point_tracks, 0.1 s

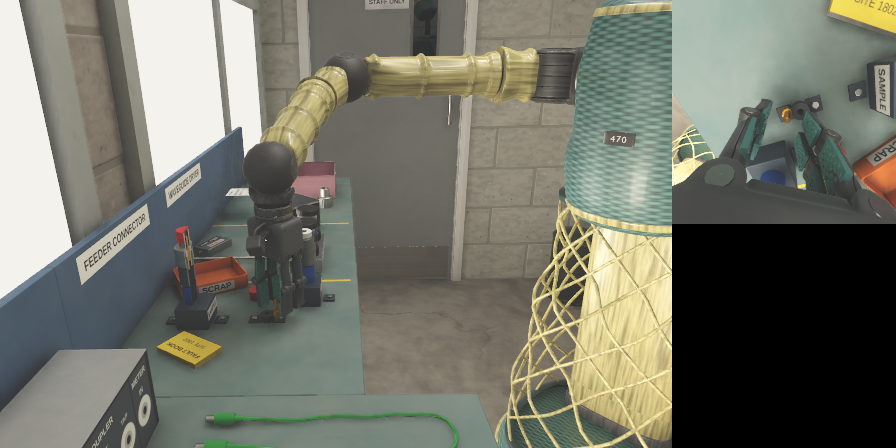R -98 128 869, 3 94 34, -81 -17 56, 42. Base. Camera 449, -3 -94 -33
0: (274.5, 232.0, 0.829)
1: (292.9, 300.4, 0.852)
2: (266.5, 291.4, 0.887)
base: (0.000, 0.000, 0.000)

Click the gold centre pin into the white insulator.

0: (274.3, 231.7, 0.829)
1: (283.9, 297.1, 0.863)
2: (274.5, 294.0, 0.876)
